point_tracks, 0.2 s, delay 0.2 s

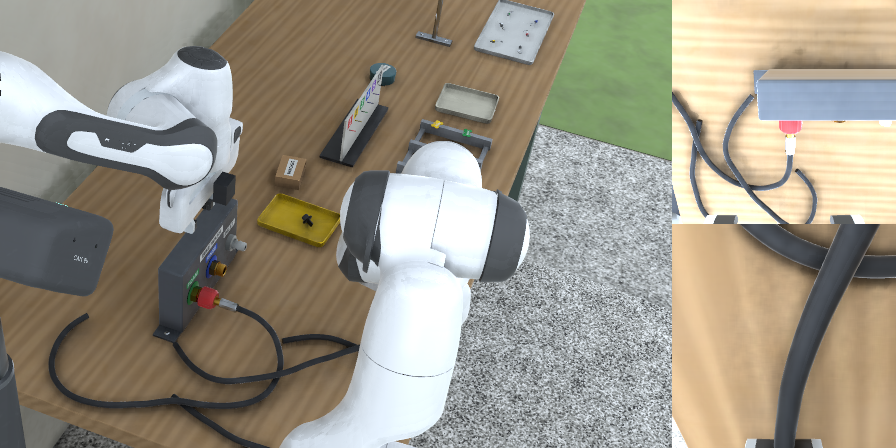R 123 157 1821, -10 76 64, -85 -40 34, 8. L -213 -18 1643, -10 76 64, 35 -58 74, 48. Camera 1320, 9 -76 -64
0: (416.4, 262.8, 1.744)
1: (413.5, 317.4, 1.816)
2: (399.1, 310.4, 1.826)
10: (199.4, 149.6, 1.566)
11: (207.5, 199.3, 1.668)
12: (188.3, 224.2, 1.618)

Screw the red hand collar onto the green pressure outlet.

0: (442.9, 263.3, 1.766)
1: (437.3, 315.2, 1.842)
2: (426.3, 311.9, 1.845)
10: (199.6, 149.7, 1.566)
11: (207.7, 199.3, 1.668)
12: (188.4, 224.2, 1.618)
